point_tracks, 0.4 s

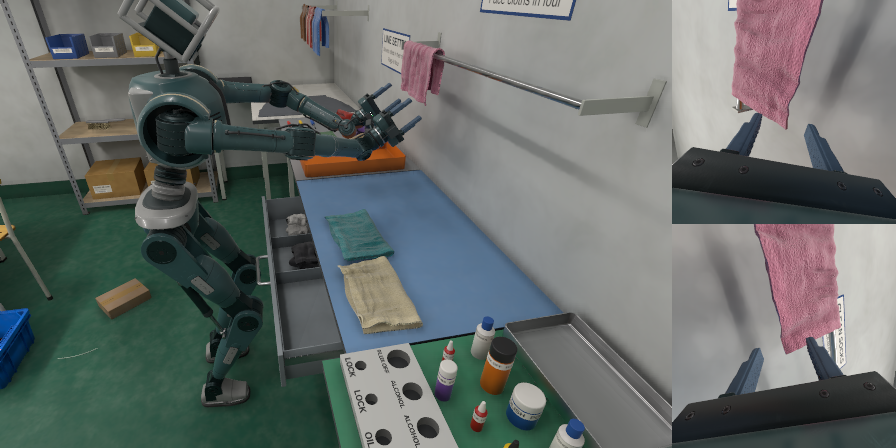R 251 -371 1264, 80 -58 -15, -56 -64 -53, 60. L 210 -478 1422, 80 -59 -14, 56 64 52, 60. Base. Camera 1472, 0 -86 -52
0: (381.7, 132.2, 1.281)
1: (417.2, 119.3, 1.285)
2: (406.1, 99.8, 1.242)
10: (365.6, 113.5, 1.440)
11: (397.2, 101.8, 1.443)
12: (386.7, 84.1, 1.401)
base: (0.000, 0.000, 0.000)

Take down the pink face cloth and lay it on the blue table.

0: (386.2, 128.5, 1.278)
1: (421.8, 115.6, 1.281)
2: (410.8, 95.9, 1.239)
10: (370.1, 110.9, 1.437)
11: (401.6, 99.0, 1.441)
12: (391.2, 81.3, 1.399)
